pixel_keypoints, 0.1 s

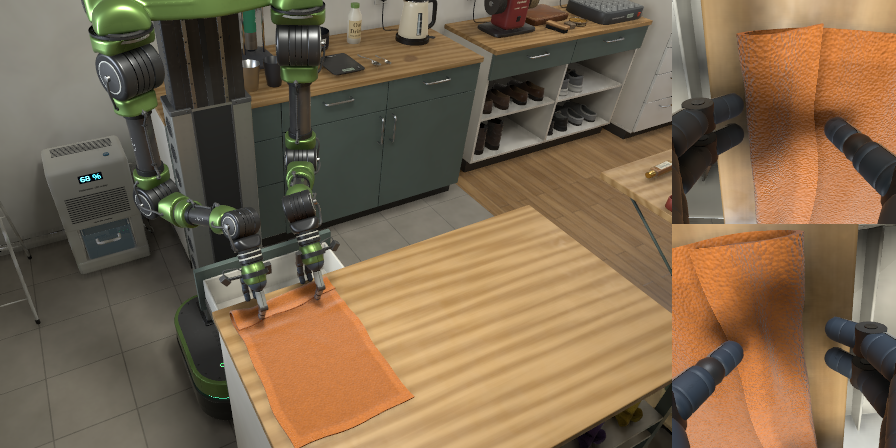R -210 212 1450, -3 78 63, -45 -57 69, 56, tips 0 -37 145, 12 36 147, -12 36 147. L -66 171 1509, -1 80 60, 45 54 -71, 55, tips 0 37 145, 12 -35 146, -12 -35 146. Base. Camera 1901, 2 -78 -62

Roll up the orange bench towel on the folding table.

R416565506425632501414601506t500499500i500502500m500502500 L472538505481603501468576506t500500500i500499500m500499500 B500500500
